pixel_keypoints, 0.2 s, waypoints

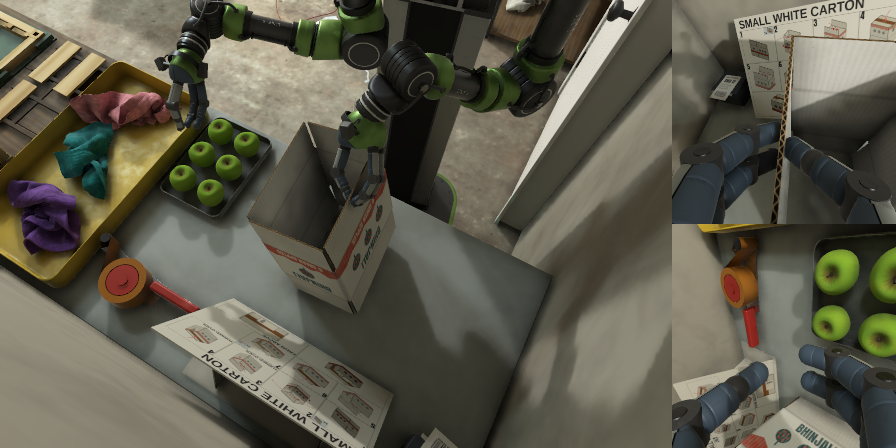R -330 -225 1036, -14 92 37, 33 -31 89, 24, tips 0 -21 145, 12 20 147, -12 20 147. L 33 -49 846, -12 98 17, -87 -18 45, 0, tips 0 7 145, 12 -9 147, -12 -8 146. Base. Camera 1062, -1 -44 -90

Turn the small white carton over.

R352263500344349497358346503t500500500i500500500m500500500 L546377499525472506538477506t500490496i500512495m500511495 B500500500
